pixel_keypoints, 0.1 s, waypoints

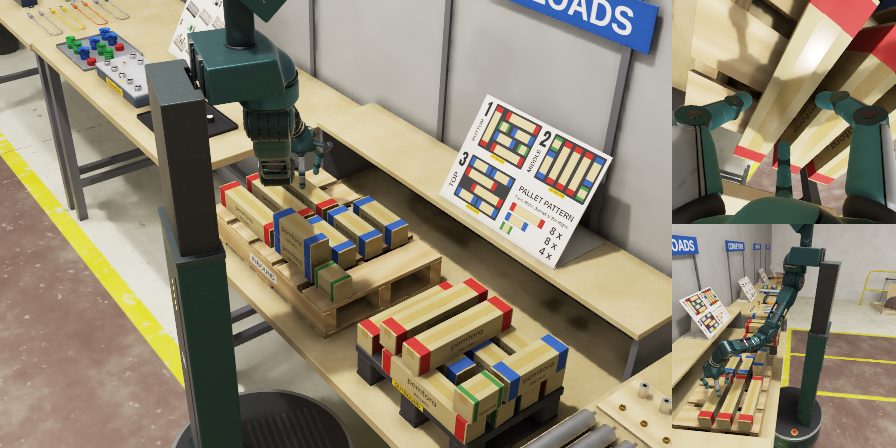R -103 -144 2559, 1 83 56, -82 33 -47, 84, tips 0 -51 152, 43 25 152, -43 25 152. Base. Camera 1520, -1 -83 -56

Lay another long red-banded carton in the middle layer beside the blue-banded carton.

R463374500481419501449436499t500500500i499499500m501499500 B488500498
